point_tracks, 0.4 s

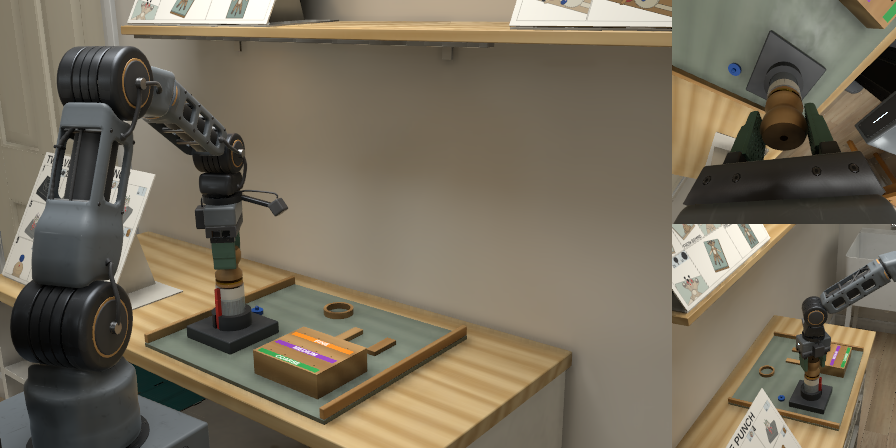R -193 58 1435, 4 96 29, -1 29 -96, 49. Camera 1464, -3 -96 -28
0: (221.0, 190.4, 1.401)
1: (228.9, 249.7, 1.468)
2: (223.5, 262.3, 1.402)

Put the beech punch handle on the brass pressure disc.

0: (220.8, 191.1, 1.400)
1: (241.0, 252.5, 1.453)
2: (210.7, 260.6, 1.417)
